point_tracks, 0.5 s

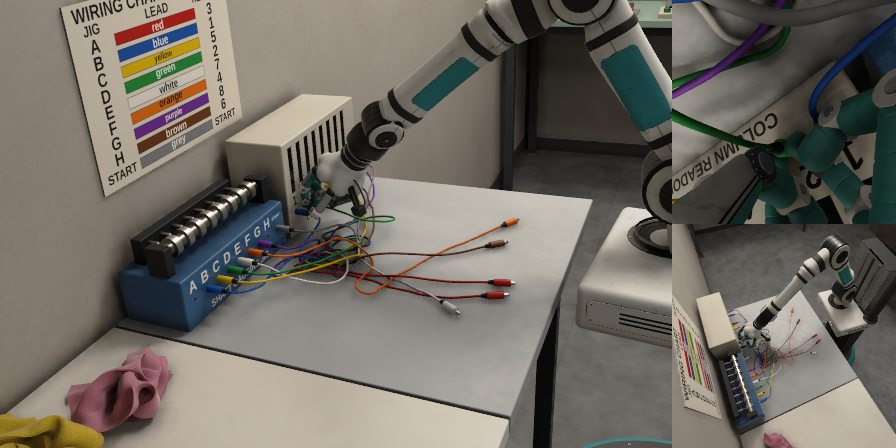R -44 -38 1505, -51 57 64, -70 -71 7, 18, tips 0 28 100, 26 -8 108, 10 2 139, -12 6 141, -26 -9 108. Camera 666, -8 -90 -43
0: (343.9, 168.3, 1.428)
1: (319.8, 211.2, 1.503)
2: (306.7, 197.9, 1.506)
3: (0.000, 0.028, 0.100)
4: (0.026, -0.008, 0.108)
5: (0.010, 0.002, 0.139)
6: (-0.012, 0.006, 0.141)
7: (-0.026, -0.009, 0.108)

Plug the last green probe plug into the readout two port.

0: (344.6, 167.8, 1.426)
1: (322.0, 212.4, 1.502)
2: (305.4, 195.7, 1.505)
5: (0.011, 0.014, 0.139)
6: (-0.015, 0.018, 0.140)
7: (-0.026, -0.009, 0.109)
